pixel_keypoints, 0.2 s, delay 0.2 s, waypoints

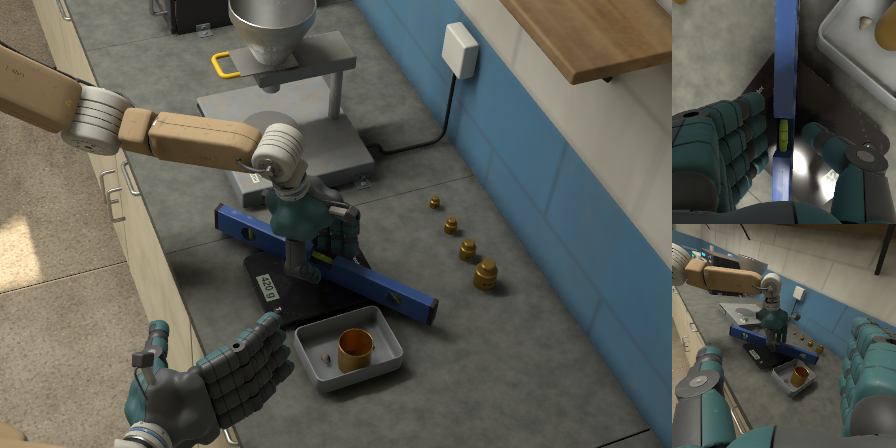R -169 165 1471, 36 -59 72, 92 8 -39, 156, tips 0 -96 181, 43 93 184, 14 93 184, -14 93 184, -43 93 184. L -27 58 1902, 25 65 71, -44 73 -52, 45, tips 0 37 180, 43 -34 184, 14 -34 184, -14 -34 184, -43 -34 184. Camera 2337, 6 -68 -73

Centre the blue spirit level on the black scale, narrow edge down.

R339766500325664500435687500 L466480499475567498493524500t500500500i500500500m500500500r500500500l500500500
